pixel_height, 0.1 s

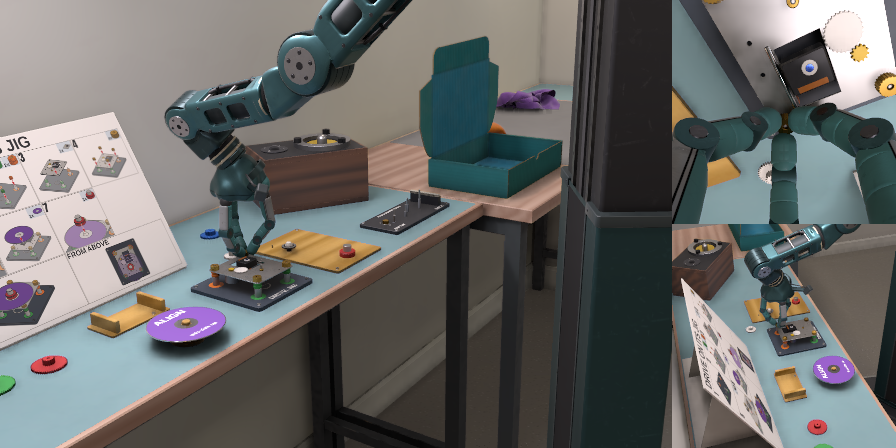R -174 491 1325, 1 100 1, -100 1 1, 8, tips 0 -11 152, 11 6 152, -12 7 152. Base. Camera 543, -1 32 95, 100 3 0

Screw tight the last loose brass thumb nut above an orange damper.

R243246051500560500492t500505498i493496497m506497497 B500500500
